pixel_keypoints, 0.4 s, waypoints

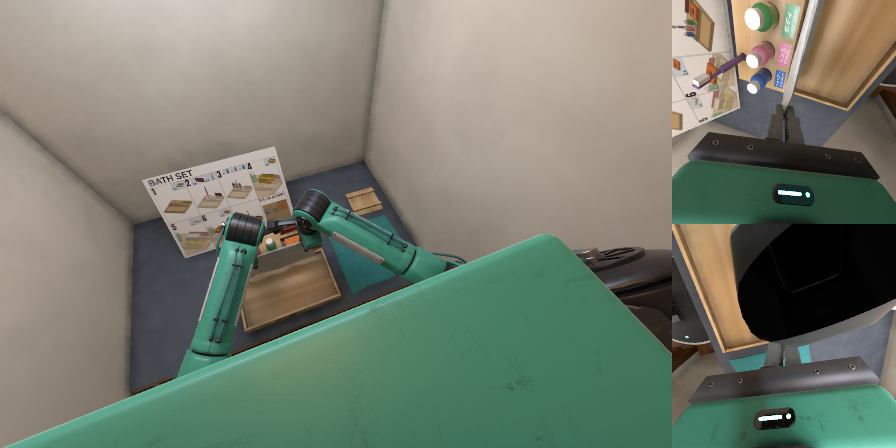R -98 52 812, -20 42 89, -37 -87 32, 4. L -270 106 776, -32 44 84, 37 87 -32, 4. Base. Head -21 57. Camera 889, 0 -54 -84

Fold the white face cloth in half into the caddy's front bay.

R471500500468528502466521498 L408530500407557502405550498 B500500500
